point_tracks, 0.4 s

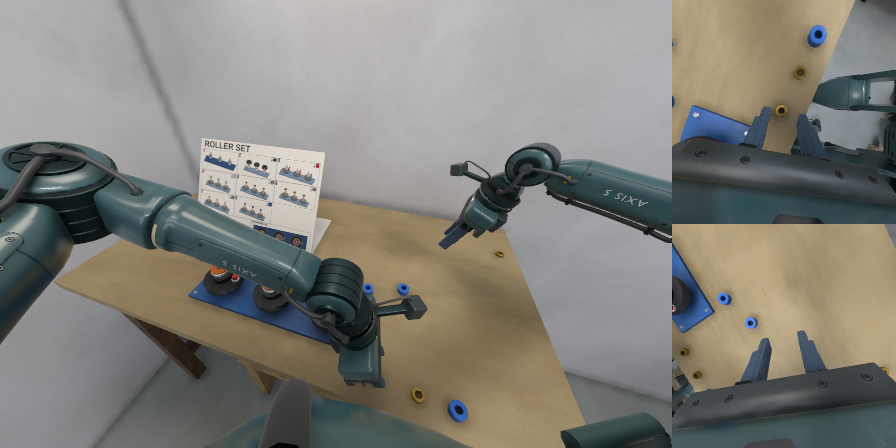R 259 31 517, -29 62 73, 59 -49 64, 38. L 71 240 382, 34 77 54, -14 60 -78, 38. Base. Camera 488, 0 -79 -61
0: (488.5, 200.8, 0.429)
1: (443.9, 243.5, 0.498)
2: (450.6, 230.2, 0.535)
10: (356.1, 327.3, 0.317)
11: (376.6, 383.9, 0.359)
12: (376.4, 346.6, 0.404)
base: (0.000, 0.000, 0.000)

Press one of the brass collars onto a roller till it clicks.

0: (488.6, 200.7, 0.429)
1: (444.0, 243.5, 0.498)
2: (450.7, 230.2, 0.535)
10: (360.0, 338.3, 0.334)
11: (379.1, 391.2, 0.375)
12: (378.6, 354.6, 0.420)
